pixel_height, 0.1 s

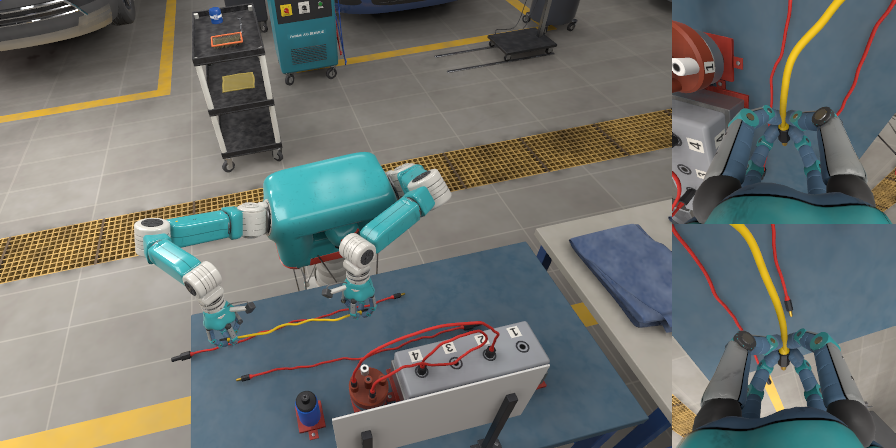R -349 1057 608, 11 98 -19, -72 -5 -69, 11, tips 0 -10 120, 10 0 120, 0 15 122, -14 0 122. L -5 1058 677, -2 98 -19, -93 5 36, 12, tips 0 10 120, 9 0 120, 0 -15 122, -14 0 122. Base. Camera 1213, -5 72 69, 100 6 0

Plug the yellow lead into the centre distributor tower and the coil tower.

R230333193494510486489t500533468i459500448m500455443r545500443 L359306192488489509488t500476481i467500469m500540465r539500465 B500500500
